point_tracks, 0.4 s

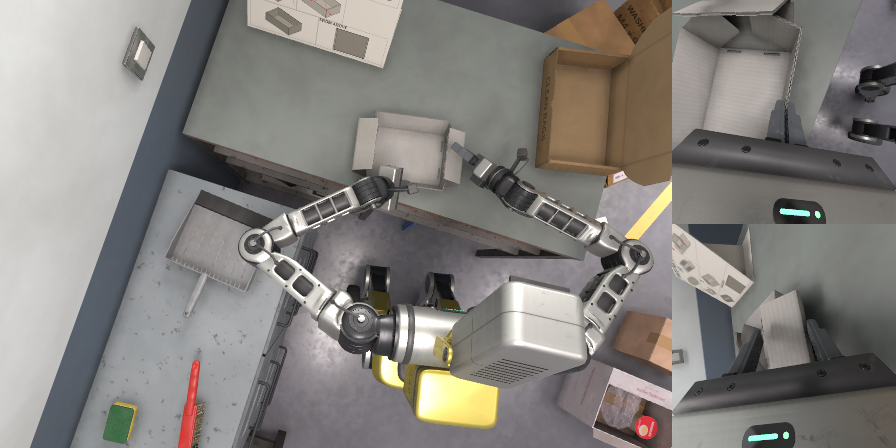R 345 -200 1197, -52 -63 57, 65 14 75, 62. L 191 -109 1218, 56 -16 81, -13 95 27, 2. Base. Camera 1256, 1 -7 -100
0: (493.4, 174.7, 1.128)
1: (454.5, 145.8, 1.166)
2: (467.6, 153.8, 1.227)
10: (383.1, 187.7, 1.120)
11: (402.8, 187.7, 1.221)
12: (404.2, 180.0, 1.215)
base: (0.000, 0.000, 0.000)

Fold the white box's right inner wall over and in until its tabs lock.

0: (489.6, 173.1, 1.130)
1: (451.5, 145.3, 1.173)
2: (463.9, 152.4, 1.228)
10: (383.1, 187.1, 1.128)
11: (402.5, 187.5, 1.229)
12: (403.7, 180.3, 1.224)
